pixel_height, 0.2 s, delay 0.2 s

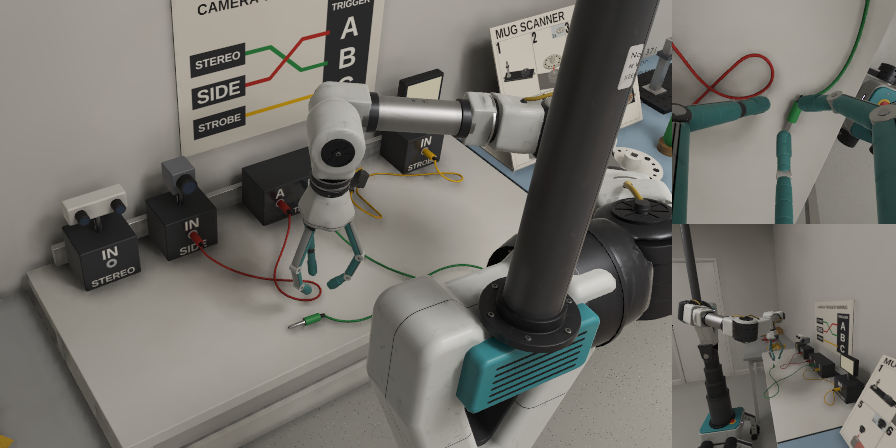R 33 921 954, -3 100 5, 36 6 -93, 32, tips 0 -22 199, 19 11 199, -20 12 199. Camera 995, 4 64 77, 100 -7 0

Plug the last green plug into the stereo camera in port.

R314290071494485496501t500500500i500500500m500500500
